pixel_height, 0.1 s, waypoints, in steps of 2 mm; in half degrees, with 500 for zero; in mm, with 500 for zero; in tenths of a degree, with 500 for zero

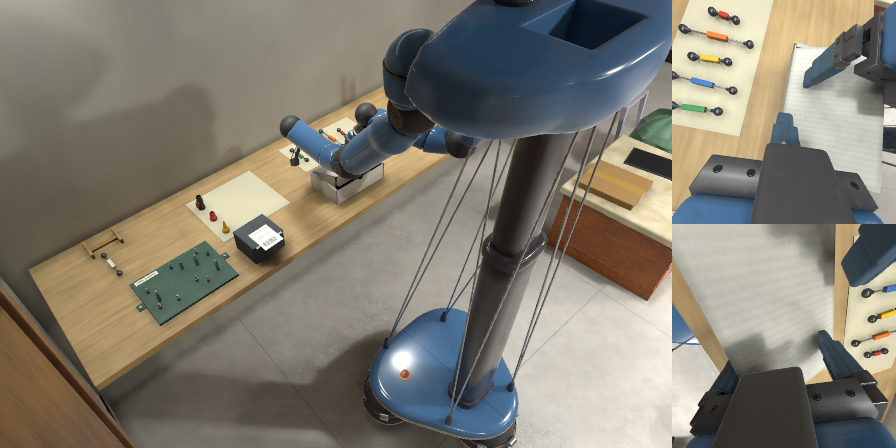R 29 1088 1428, -14 98 17, -63 -22 74, 94. L -85 1062 1437, 44 81 39, 66 0 -75, 0. Base. Camera 2049, -3 70 71, 100 4 0

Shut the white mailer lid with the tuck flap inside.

R357162478497500497500 L330155505500500500500 B500500500
